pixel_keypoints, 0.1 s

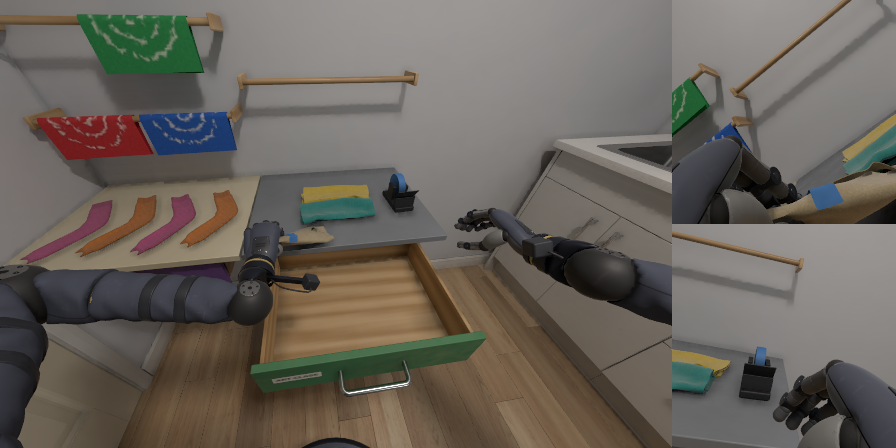R 294 25 521, -45 28 85, 14 -92 37, 29, tips 15 25 125, 21 69 125, 4 69 125, -13 70 122, -27 72 110. L -149 35 574, -7 5 100, 7 100 -5, 5, tips 17 -33 126, 25 -55 127, 4 -50 126, -12 -48 120, -27 -49 109. Base. Head 0 39. Camera 1256, 0 -78 -63

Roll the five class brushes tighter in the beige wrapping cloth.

R680506526615535493617508505t500500500m500499500r500500500l500501500 L430520500441524500441514500t500474491i495518493m501508496r500500501l500500500 B500500500
